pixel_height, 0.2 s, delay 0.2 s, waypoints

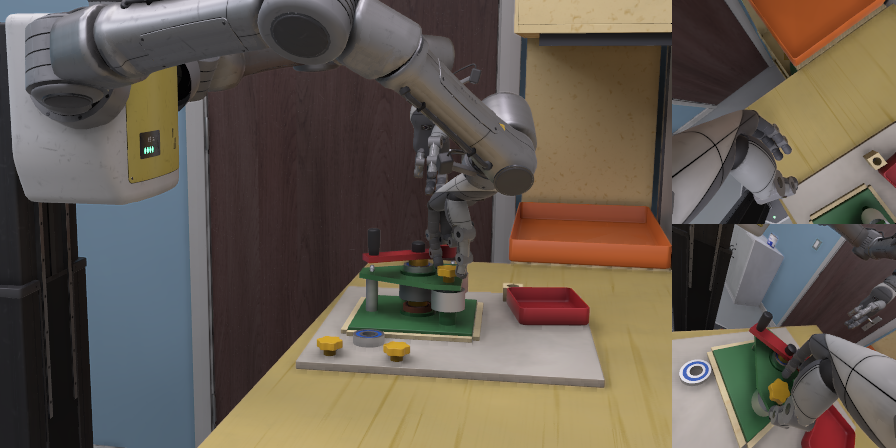R 164 298 1323, -1 100 0, -37 0 93, 29, tips 13 19 134, 16 82 135, 7 47 80, -11 43 72. L 178 222 1681, -13 70 -70, -13 -71 -69, 34, tips 15 -26 134, 26 -76 136, 7 -75 135, -11 -43 72. Base. Camera 411, 0 18 98, 100 0 0

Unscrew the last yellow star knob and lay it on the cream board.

R447262114502609499499t500499500i500500500m500500499r500500500 L433179189500500500501t500500500i500501500m500500500r499500500 B500500500
